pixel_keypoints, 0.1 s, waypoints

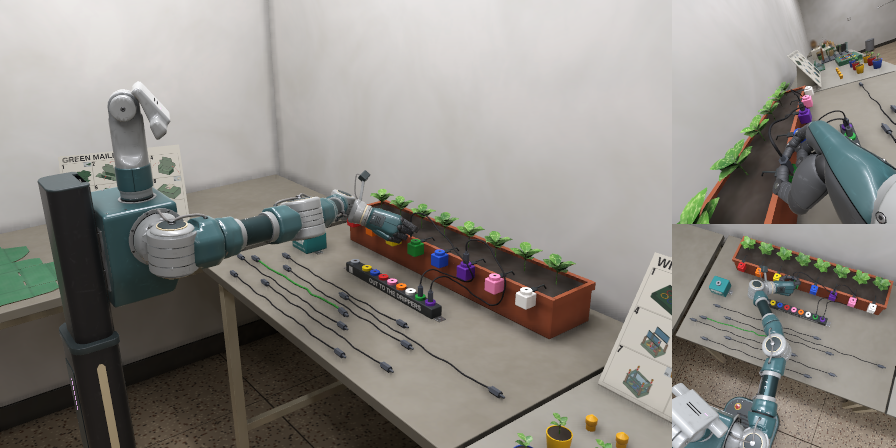R 221 16 1887, 79 30 53, 48 23 -85, 2, tips 17 34 106, 18 58 107, 6 46 62, -10 44 55, -22 42 51. Base. Camera 836, -4 -93 -35

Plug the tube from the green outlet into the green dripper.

R548489500578508498581510502t500510495i502488493m500500500r500500499l501500500 B500500500
